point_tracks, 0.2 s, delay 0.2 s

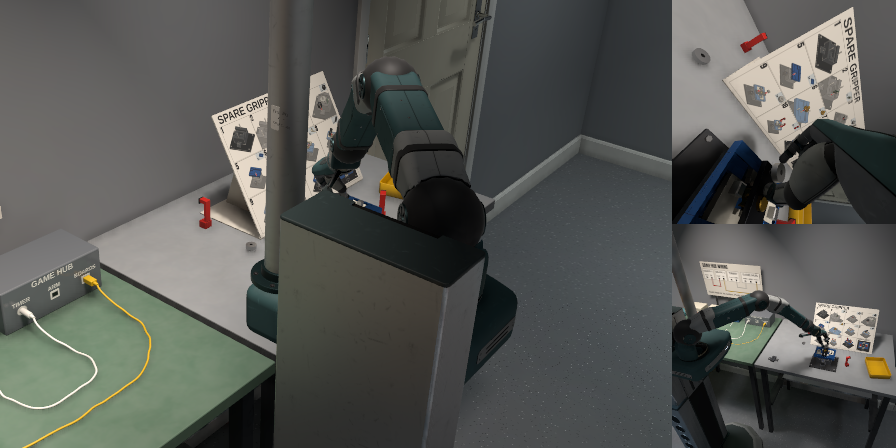R 2 -65 1981, 29 64 71, -65 -41 64, 21, tips 15 22 124, 15 72 125, 6 44 74. Base. Camera 1017, 6 -87 -49
0: (320.2, 158.1, 1.896)
1: (341.7, 198.2, 1.968)
2: (330.1, 191.3, 1.994)
3: (0.015, 0.022, 0.124)
4: (0.015, 0.072, 0.125)
5: (0.006, 0.044, 0.074)
base: (0.000, 0.000, 0.000)

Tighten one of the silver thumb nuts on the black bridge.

0: (319.0, 160.5, 1.892)
1: (341.6, 198.3, 1.969)
2: (329.9, 191.9, 1.992)
3: (0.015, 0.025, 0.124)
4: (0.015, 0.069, 0.125)
